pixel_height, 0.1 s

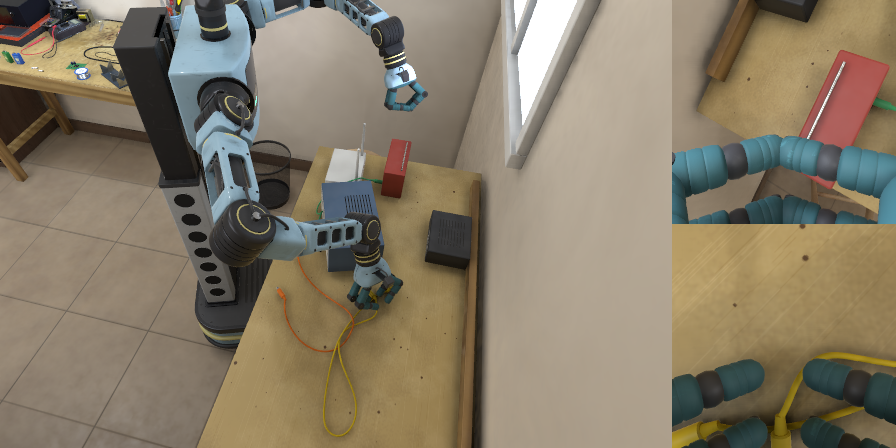R 124 936 525, 24 89 -38, -86 2 -51, 18, tips 19 -17 109, 19 17 109, -19 17 109, -19 -17 109. L 222 727 1022, 35 85 -39, -94 28 -21, 0, tips 19 3 108, 19 -6 109, -19 -5 107, -19 4 107. Base. Camera 946, 2 77 64, 100 -2 0

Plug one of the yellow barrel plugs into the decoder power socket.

R379306007500498501499t500500500i500500500m500501500r500499501 L408112219t500489490i500518483m500515486r500485487
